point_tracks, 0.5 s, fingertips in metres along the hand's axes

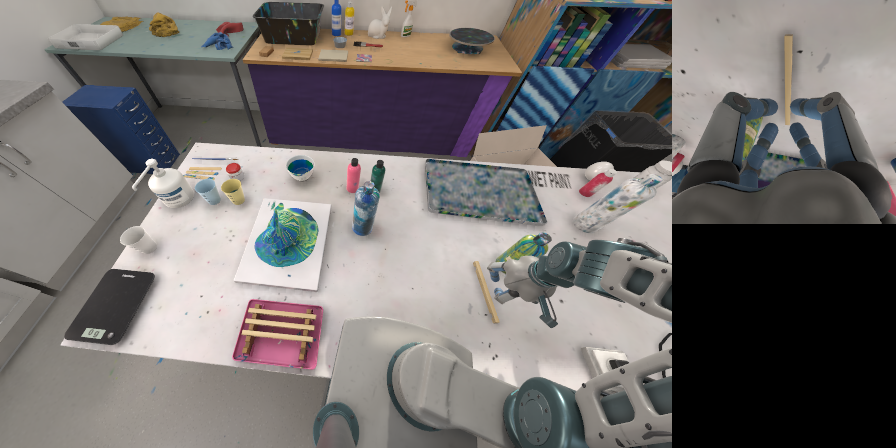R 478 171 681, 13 37 92, -70 -62 35, 30, tips 0 -25 158, 25 0 158, 0 25 158, -25 0 157. Base. Head 14 56. Camera 774, 0 -56 -83
0: (530.2, 276.3, 0.570)
1: (512.7, 289.8, 0.672)
2: (495.7, 277.1, 0.690)
3 thumb: (0.000, -0.025, 0.158)
4 index: (0.025, 0.000, 0.158)
5 middle: (0.000, 0.025, 0.158)
6 ring: (-0.025, 0.000, 0.157)
base: (0.000, 0.000, 0.000)
head: (0.246, 0.978)

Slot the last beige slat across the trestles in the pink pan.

0: (509.5, 272.9, 0.640)
1: (501.8, 293.9, 0.726)
2: (481.0, 279.9, 0.756)
3 thumb: (0.000, -0.032, 0.158)
4 index: (0.032, 0.000, 0.158)
5 middle: (0.000, 0.032, 0.158)
6 ring: (-0.031, 0.000, 0.158)
head: (0.245, 0.978)
